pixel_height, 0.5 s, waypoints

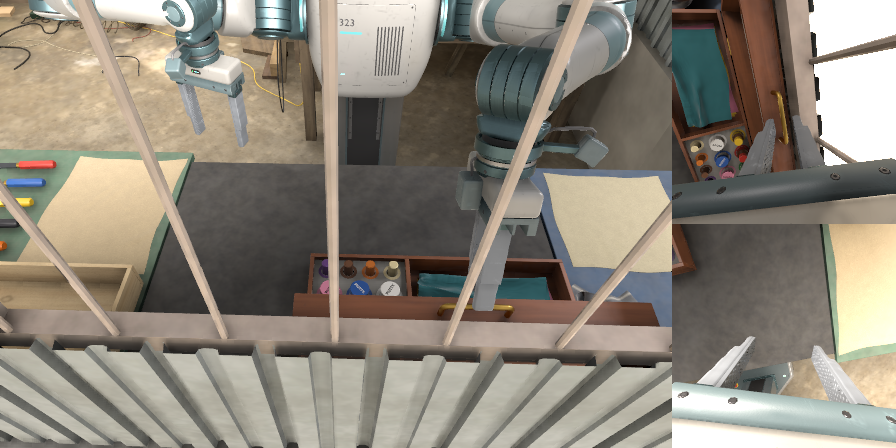R -235 595 732, 0 100 0, -92 0 38, 90. L 180 510 310, -1 93 -37, -3 -37 -93, 28. Base. Camera 784, -1 77 64, 100 1 0

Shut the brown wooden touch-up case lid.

R221132189 L477304252 B500500500
